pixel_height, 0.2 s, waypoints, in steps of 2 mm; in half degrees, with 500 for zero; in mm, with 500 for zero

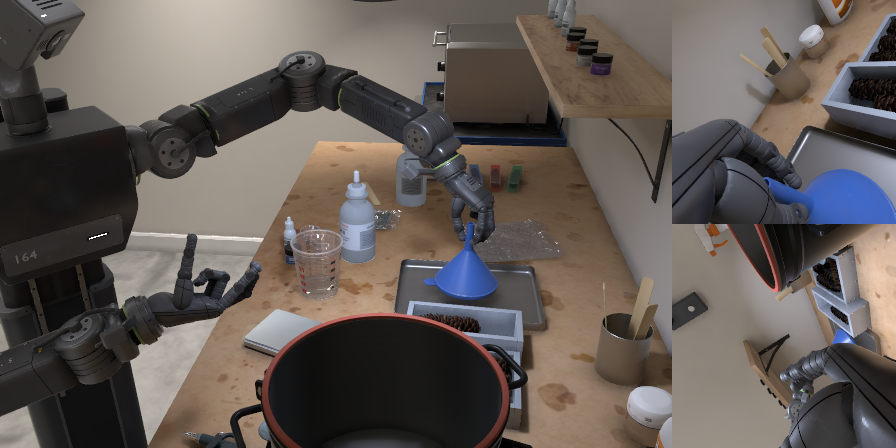R -160 411 744, 48 -78 40, 81 57 15, 79, tips 12 -7 104, 20 86 106, 6 85 105, -9 34 55, -18 32 50. L 223 549 1038, 0 100 0, -82 0 58, 11, tips 13 -26 105, 19 -49 105, 5 -50 105, -8 -36 48, -18 -34 44. Camera 1575, -1 44 90, 100 3 0

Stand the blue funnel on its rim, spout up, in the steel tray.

R222256582500500500501t500500500i500500500m500500500r500500500l501500500 L469242507500500500489t500494499i500502499m499505498r500500499l500500500
